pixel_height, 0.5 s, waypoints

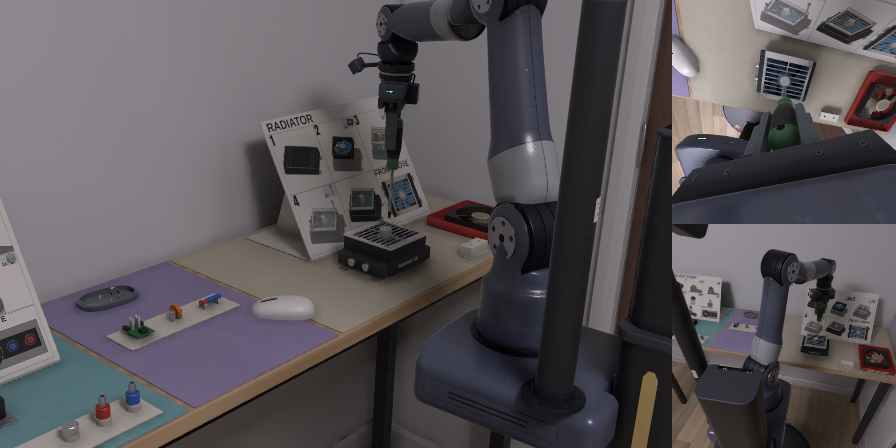R 123 433 1677, 0 100 0, 20 0 98, 32. Base. Camera 692, 1 34 94, 100 -3 0

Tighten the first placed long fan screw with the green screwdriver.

R394146259500375500490 B500500500
